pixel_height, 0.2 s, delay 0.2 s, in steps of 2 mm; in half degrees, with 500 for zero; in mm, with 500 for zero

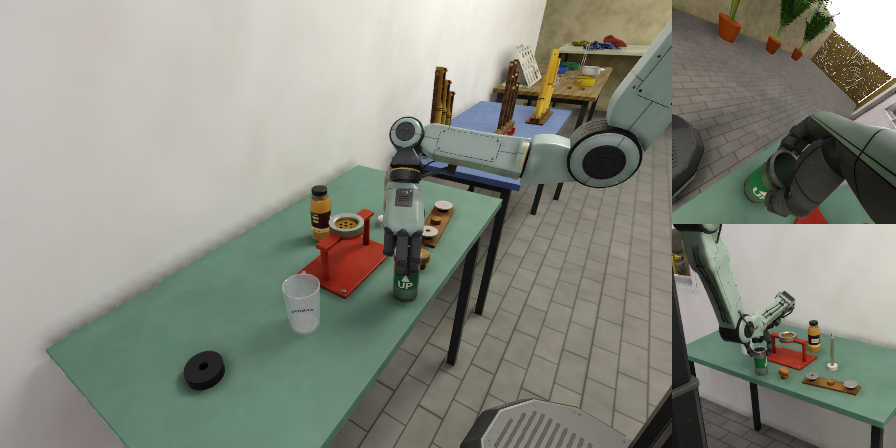R 138 481 637, 0 100 0, -21 0 -98, 54, tips 19 15 149, 31 87 150, 8 89 150, -13 48 80. Camera 1401, -2 52 86, 100 3 0

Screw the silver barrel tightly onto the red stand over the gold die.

R406251470500500502479t502529495i499487497m500485496r500500494
